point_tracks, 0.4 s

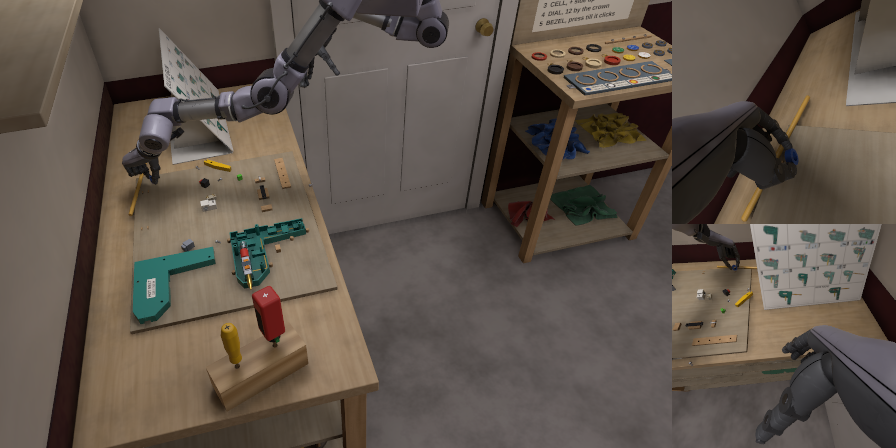R -51 -454 1664, 29 94 18, -89 20 40, 96, tips 15 -12 123, 26 105 124, 5 106 125, -16 106 122, -40 102 103. L -534 -132 1540, 2 72 69, 86 34 -38, 7, tips 14 -31 124, 22 -62 125, 5 -44 63, -12 -42 56, -28 -40 51. Base. Camera 1846, -4 -73 -68
0: (307.3, 38.0, 1.642)
1: (335.4, 70.9, 1.640)
2: (302.5, 82.4, 1.687)
3: (0.015, -0.012, 0.123)
4: (0.026, 0.105, 0.124)
5: (0.005, 0.106, 0.125)
6: (-0.016, 0.106, 0.122)
7: (-0.040, 0.102, 0.103)
10: (137.9, 142.5, 1.457)
11: (152.9, 178.4, 1.535)
12: (146.0, 175.5, 1.546)
13: (0.014, -0.031, 0.124)
14: (0.022, -0.062, 0.125)
15: (0.005, -0.044, 0.063)
16: (-0.012, -0.042, 0.056)
17: (-0.028, -0.040, 0.051)
base: (0.000, 0.000, 0.000)

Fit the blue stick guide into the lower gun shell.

0: (307.3, 38.0, 1.642)
1: (335.4, 71.0, 1.640)
2: (302.5, 82.4, 1.687)
10: (146.0, 144.8, 1.423)
11: (161.0, 179.7, 1.507)
12: (155.2, 178.0, 1.513)
13: (0.016, -0.042, 0.121)
14: (0.021, -0.051, 0.121)
17: (-0.027, -0.040, 0.051)
